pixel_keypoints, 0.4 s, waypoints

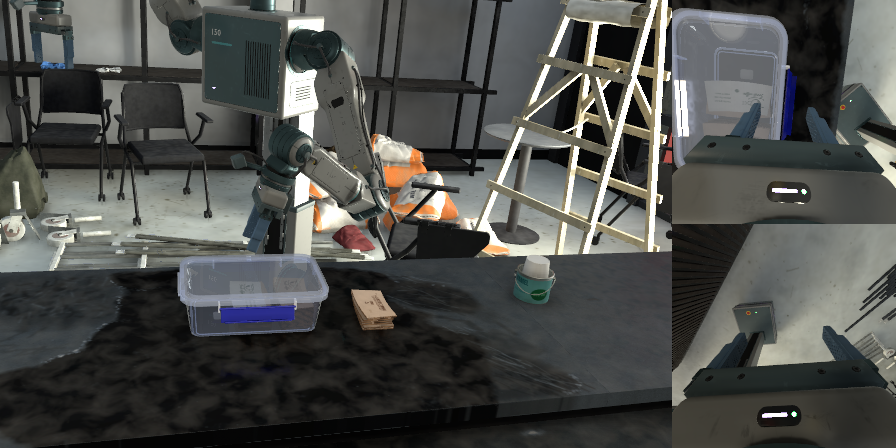R -743 -429 1730, -8 93 36, -86 -25 45, 110. L -173 30 1339, -41 88 24, -23 -35 91, 66. Camera 1639, 8 -93 -36

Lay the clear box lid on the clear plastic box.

R215185501235261501203251501 L450375531423446528430460510
